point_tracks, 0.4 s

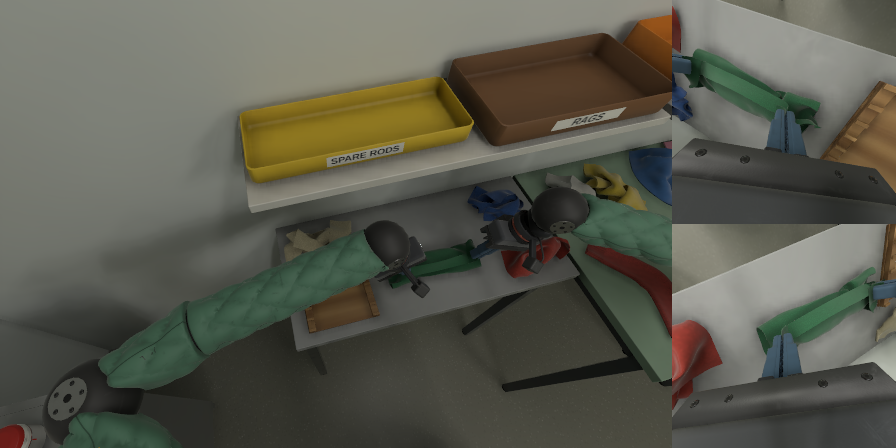R 341 71 758, -37 46 81, -93 -10 -36, 2. L 161 106 744, 36 33 87, -87 45 18, 2. Base. Camera 748, -3 -52 -85
0: (518.4, 230.3, 0.661)
1: (480.1, 252.7, 0.762)
2: (473.1, 252.1, 0.754)
10: (393.5, 255.7, 0.639)
11: (399.1, 269.9, 0.746)
12: (407.6, 265.9, 0.742)
base: (0.000, 0.000, 0.000)

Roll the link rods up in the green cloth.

0: (520.6, 237.2, 0.657)
1: (481.3, 257.0, 0.760)
2: (475.0, 256.8, 0.752)
10: (396.0, 263.4, 0.634)
11: (400.4, 274.1, 0.743)
12: (408.3, 270.8, 0.739)
